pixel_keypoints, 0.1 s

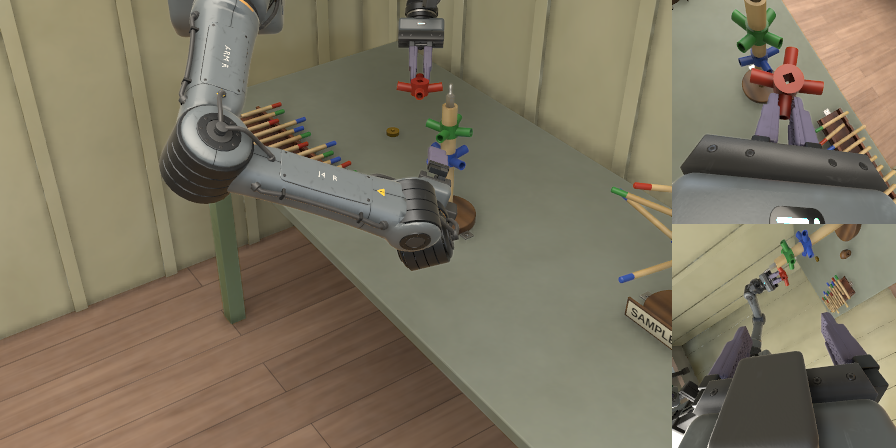R 143 -66 1471, 9 -44 89, -30 84 45, 94. L 175 -306 1918, -4 98 -19, -100 -3 8, 17. Base. Camera 1156, -3 -80 -59

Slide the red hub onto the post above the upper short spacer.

R587485500 L592179470586263471596263471
